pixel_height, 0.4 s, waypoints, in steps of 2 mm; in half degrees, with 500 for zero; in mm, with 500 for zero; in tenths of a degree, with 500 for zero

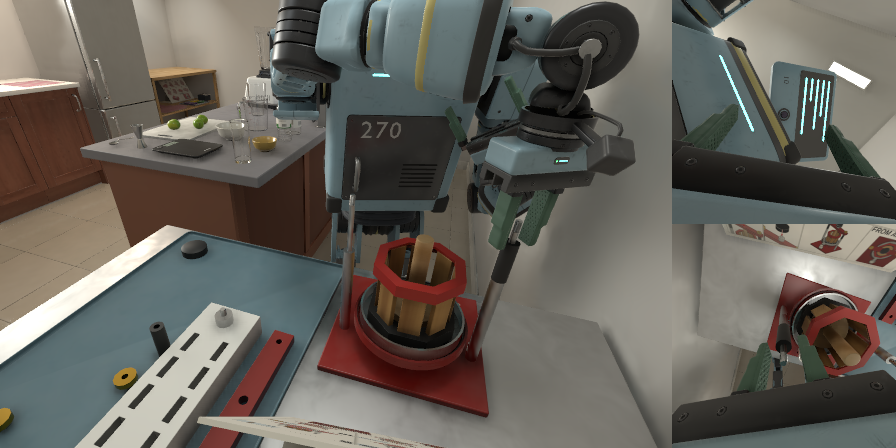R 231 212 350, 0 100 0, -97 0 -24, 35. L 281 102 677, -59 -79 14, 63 -56 -53, 110. Base. Camera 1337, 2 50 87, 100 -3 0

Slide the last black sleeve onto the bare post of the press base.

R485186594500487500507 L477099617 B500500500
